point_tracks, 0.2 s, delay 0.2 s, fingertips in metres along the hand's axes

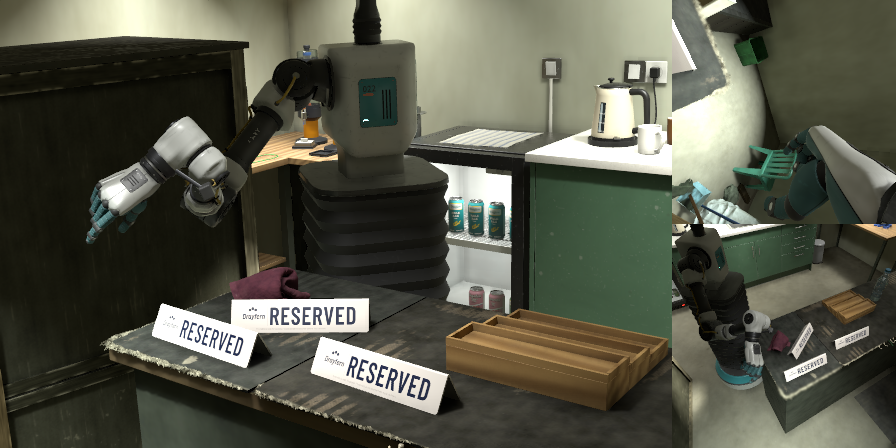R -420 15 1737, -50 67 55, -55 24 -80, 43, tips 15 7 124, 15 87 125, 6 44 75, -10 40 66, -21 39 60. Base. Camera 600, -5 -96 -26
0: (132.2, 186.2, 1.672)
1: (119.5, 227.0, 1.762)
2: (94.1, 235.5, 1.712)
3 thumb: (0.015, 0.007, 0.124)
4 index: (0.015, 0.087, 0.125)
5 middle: (0.006, 0.044, 0.075)
6 ring: (-0.010, 0.040, 0.066)
7 little: (-0.021, 0.039, 0.060)
base: (0.000, 0.000, 0.000)

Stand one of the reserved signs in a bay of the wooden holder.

0: (130.3, 183.5, 1.667)
1: (120.1, 228.5, 1.753)
2: (98.3, 235.0, 1.712)
3 thumb: (0.015, 0.017, 0.124)
4 index: (0.015, 0.076, 0.125)
5 middle: (0.006, 0.043, 0.074)
7 little: (-0.021, 0.039, 0.059)
